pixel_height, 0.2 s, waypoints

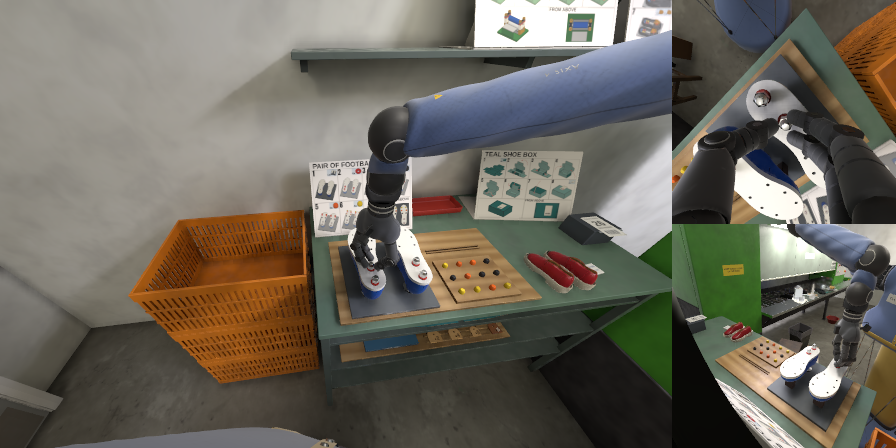R 101 482 419, 0 100 0, -78 0 62, 10, tips 0 -18 176, 15 13 177, -15 15 177. Base. Camera 639, 0 64 77, 100 0 0

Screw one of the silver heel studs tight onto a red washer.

R372260159499452500509t500497500i500507500m500505500 B500500500
